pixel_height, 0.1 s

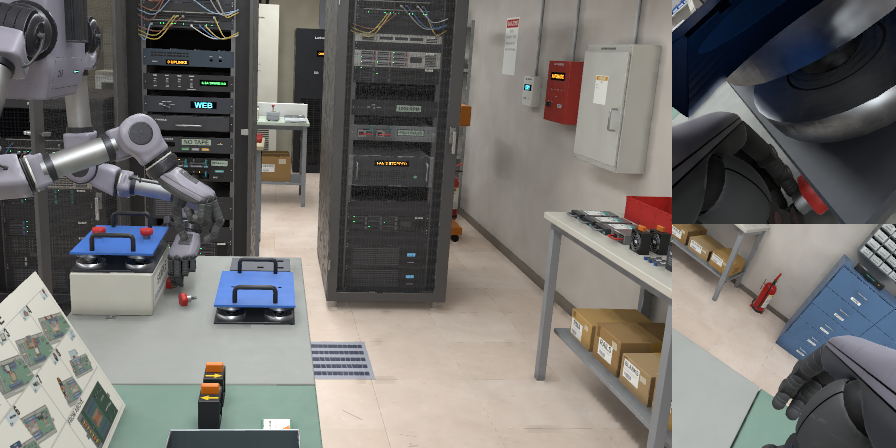R -262 366 1398, 0 100 0, 100 0 5, 31, tips 15 24 125, 22 69 125, 5 69 125, -11 40 66, -27 37 59. L -412 644 1939, 1 100 0, 13 0 99, 8, tips 14 -33 125, 21 -58 126, 5 -53 126, -11 -40 66, -27 -37 60. Base. Camera 668, 1 23 97, 100 -4 0

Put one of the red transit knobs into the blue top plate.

R195234303500500500501t500500500i500501500m500500500r500500499l500500500 L178280025500500500492t502490496i499505498m500502498r500500498l500499498 B500500500
